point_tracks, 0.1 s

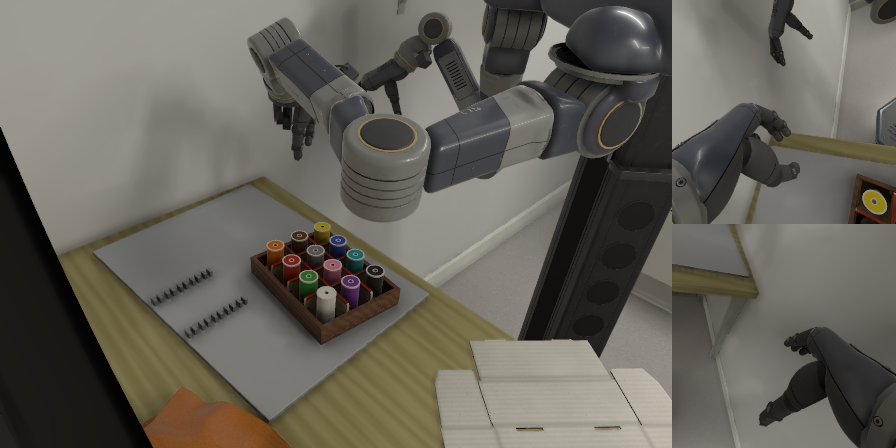R 91 -250 1269, -5 82 57, -100 -6 1, 96, tips 15 -12 123, 21 106 124, 4 106 125, -13 107 122, -28 104 102. L -64 -143 982, -5 82 57, -14 56 -82, 40, tips 15 -19 125, 24 -74 125, 7 -75 125, -10 -40 66, -21 -39 59. Base. Camera 627, 5 -82 -57
0: (378.2, 66.3, 1.201)
1: (398.2, 118.2, 1.268)
2: (348.9, 115.1, 1.270)
3: (0.015, -0.012, 0.123)
4: (0.021, 0.106, 0.124)
5: (0.004, 0.106, 0.125)
6: (-0.013, 0.107, 0.122)
7: (-0.028, 0.104, 0.102)
10: (301.0, 80.2, 0.914)
11: (296.8, 151.7, 0.958)
12: (303.1, 137.1, 1.007)
13: (0.015, -0.019, 0.125)
14: (0.024, -0.074, 0.125)
15: (0.007, -0.075, 0.125)
16: (-0.010, -0.040, 0.066)
17: (-0.021, -0.039, 0.059)
base: (0.000, 0.000, 0.000)

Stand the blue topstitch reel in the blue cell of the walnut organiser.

done
